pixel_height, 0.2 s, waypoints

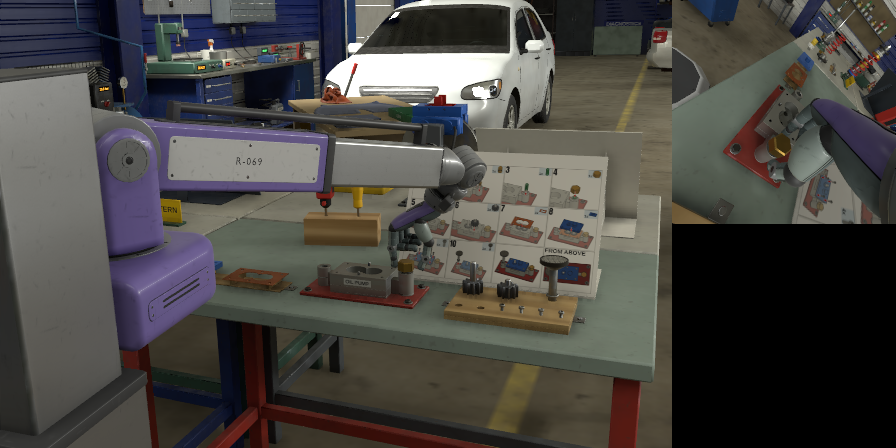R 132 487 1454, 0 100 0, -93 0 36, 21, tips 15 20 122, 15 75 123, 6 36 87, -9 31 78, -18 32 70. Base. Camera 563, -1 27 96, 100 3 0

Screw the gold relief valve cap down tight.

R407262076500499500499t500501500i500499500m500500499r500500499l500500500 B500500500
